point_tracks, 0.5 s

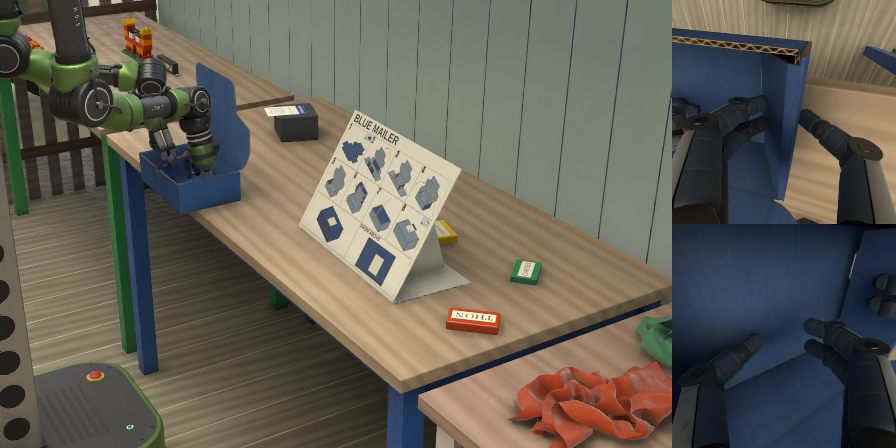R -345 -109 2532, -16 56 81, -52 -75 42, 40, tips 0 -29 146, 12 27 147, -12 28 147. L -445 -165 2622, 20 93 30, -49 -17 86, 27, tips 0 22 144, 12 -22 146, -12 -21 146. Base. Camera 995, 0 -91 -42
0: (200.2, 149.9, 2.435)
1: (203.0, 188.5, 2.519)
2: (192.1, 171.1, 2.544)
3: (0.000, -0.029, 0.146)
4: (0.012, 0.027, 0.147)
5: (-0.012, 0.028, 0.147)
10: (151.9, 115.1, 2.586)
11: (160.6, 158.6, 2.642)
12: (166.7, 160.7, 2.602)
13: (0.000, 0.022, 0.144)
14: (0.012, -0.022, 0.146)
15: (-0.012, -0.021, 0.146)
base: (0.000, 0.000, 0.000)

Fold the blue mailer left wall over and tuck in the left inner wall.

0: (200.7, 154.6, 2.437)
1: (205.4, 196.6, 2.516)
2: (189.8, 171.4, 2.552)
3: (0.000, -0.055, 0.147)
4: (0.012, 0.028, 0.147)
10: (154.4, 119.5, 2.574)
11: (161.7, 160.7, 2.642)
12: (168.1, 164.9, 2.606)
13: (0.000, 0.020, 0.145)
14: (0.012, -0.021, 0.146)
